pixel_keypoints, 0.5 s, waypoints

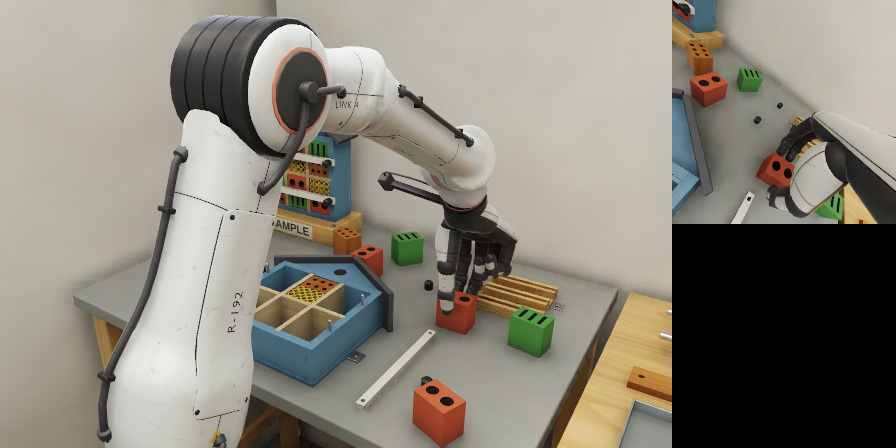R 206 122 988, -6 95 30, 55 -22 80, 53, tips 21 29 176, 34 103 178, 9 104 178, -14 57 94, -30 55 85. Base. Camera 1384, -2 -92 -39

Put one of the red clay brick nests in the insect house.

R627509503611617509625601497t500507500i500492500m500492500r500500500l500500500 B499499500
